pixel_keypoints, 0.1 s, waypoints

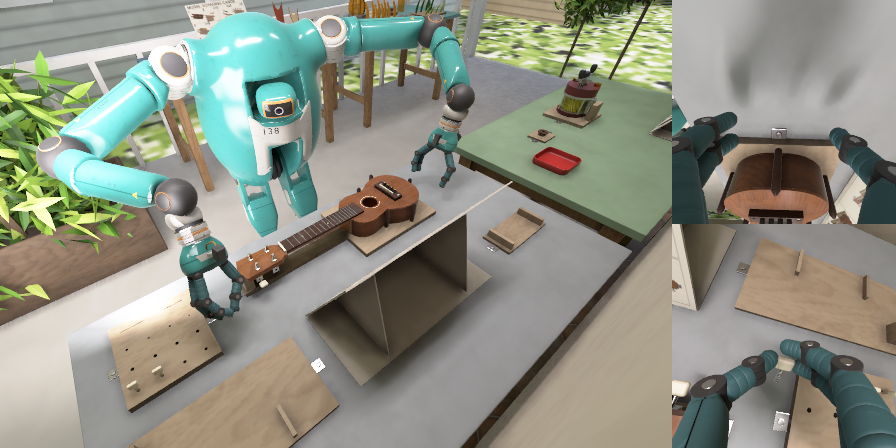R -214 167 642, 35 92 17, -60 36 -72, 7, tips 0 -14 145, 12 4 145, -12 15 146. L 293 -155 1019, -21 81 54, 58 55 -60, 89, tips 0 54 145, 12 -53 147, -12 -53 147. Base. Camera 646, -3 -73 -68

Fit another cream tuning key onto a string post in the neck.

R392536474416607516409616524t500503499i500500500m500496499 L607371500604436502580415497t500499501i500500500m500500500 B500499500
